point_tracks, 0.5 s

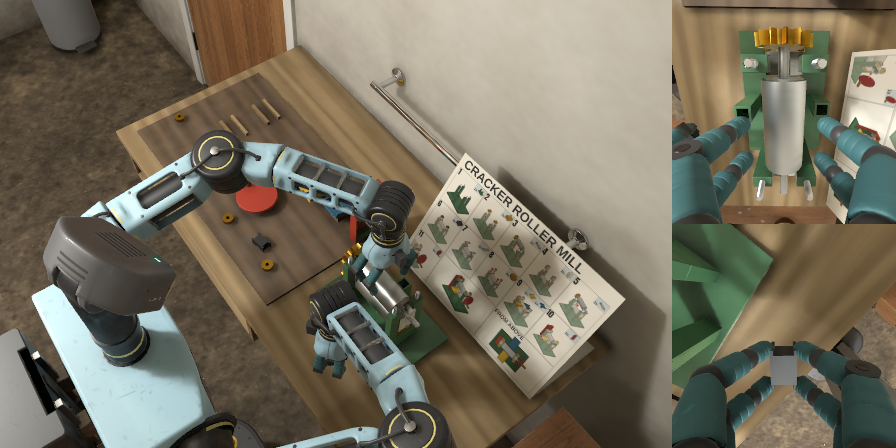R -1 260 1280, 1 57 82, -30 79 -54, 17, tips 19 -17 131, 19 16 130, -19 16 130, -19 -17 130. L 92 96 1282, 0 56 83, 81 -49 33, 58, tips 19 37 131, 19 -37 131, -19 -37 131, -19 37 131. Base. Camera 2119, -1 -57 -82
0: (333.8, 329.9, 1.181)
1: (337.2, 348.3, 1.290)
2: (331.6, 365.3, 1.270)
3: (0.019, -0.017, 0.131)
4: (0.019, 0.016, 0.130)
5: (-0.019, 0.016, 0.130)
6: (-0.019, -0.017, 0.130)
10: (386.1, 238.6, 1.183)
11: (397.9, 261.9, 1.295)
12: (366.3, 282.5, 1.269)
13: (0.019, 0.037, 0.131)
14: (0.019, -0.037, 0.131)
15: (-0.019, -0.037, 0.131)
16: (-0.019, 0.037, 0.131)
base: (0.000, 0.000, 0.000)

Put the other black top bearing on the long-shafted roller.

0: (348.6, 307.6, 1.142)
1: (351.7, 333.1, 1.245)
2: (344.2, 341.2, 1.236)
3: (0.019, 0.002, 0.123)
4: (0.019, -0.015, 0.112)
5: (-0.019, -0.011, 0.116)
6: (-0.019, 0.010, 0.116)
10: (353.9, 214.4, 1.190)
11: (362.4, 242.8, 1.298)
12: (342.3, 256.3, 1.281)
13: (0.019, 0.024, 0.129)
14: (0.019, -0.019, 0.129)
15: (-0.019, -0.018, 0.129)
16: (-0.019, 0.018, 0.129)
